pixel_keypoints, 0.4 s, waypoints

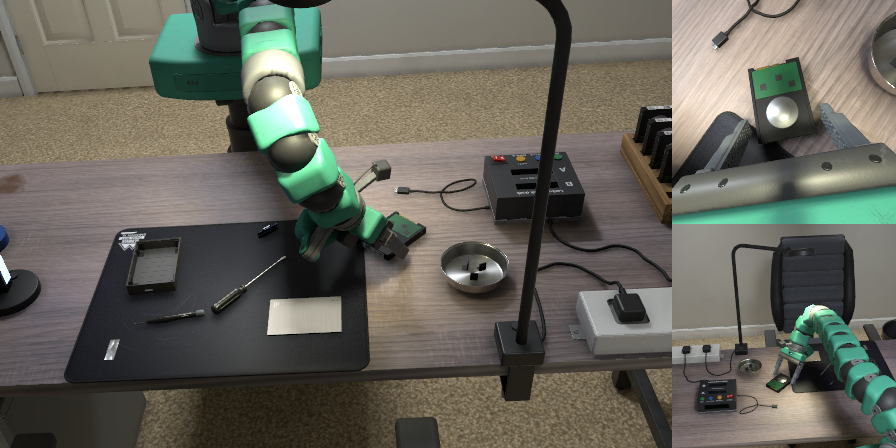R 74 25 1224, 46 36 81, 71 40 -58, 88. Camera 804, -6 -78 -62

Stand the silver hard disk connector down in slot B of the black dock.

R511481500528509490556533510
